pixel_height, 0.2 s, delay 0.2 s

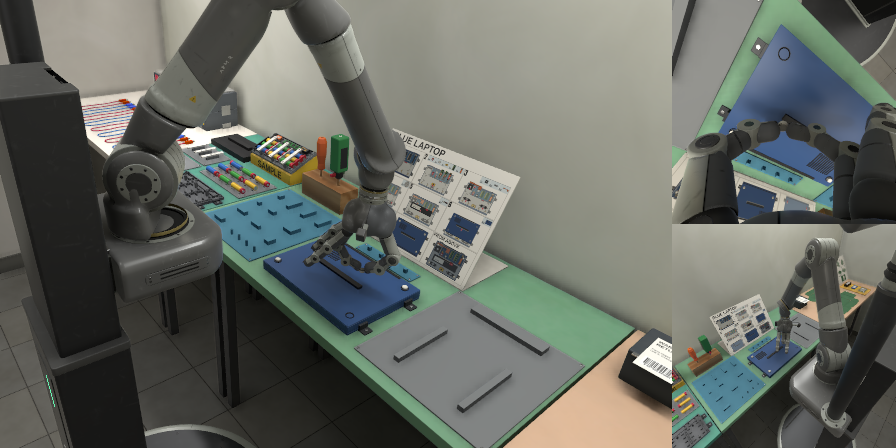R 90 650 1007, -5 100 1, -95 -5 30, 6, tips 0 -17 158, 30 116 164, 0 13 160, -30 119 161. Base. Camera 737, 2 47 88, 100 -5 0

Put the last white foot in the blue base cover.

R351302053499505495494t500504498i500503498m500492496r500500500
